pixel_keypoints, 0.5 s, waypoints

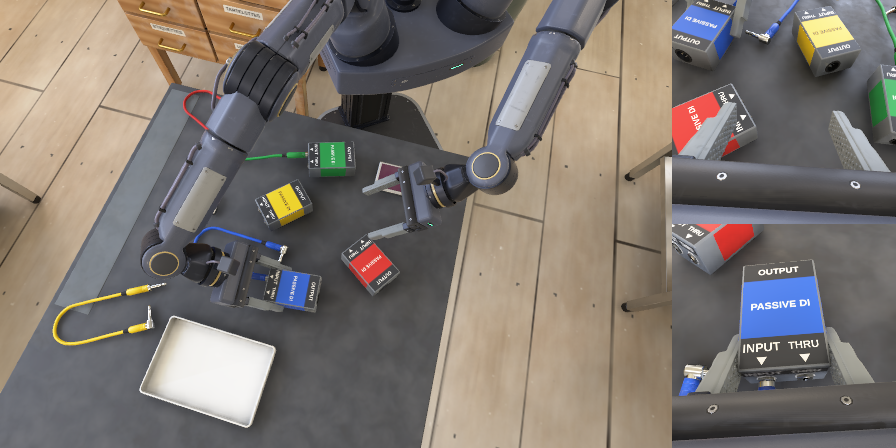R -108 124 748, 77 35 53, -17 92 -36, 65. L 71 -22 736, -80 28 53, -9 -93 35, 82. Camera 766, 1 -35 -93

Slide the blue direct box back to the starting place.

R387571506447569503439624509 L594450503532445500539519500
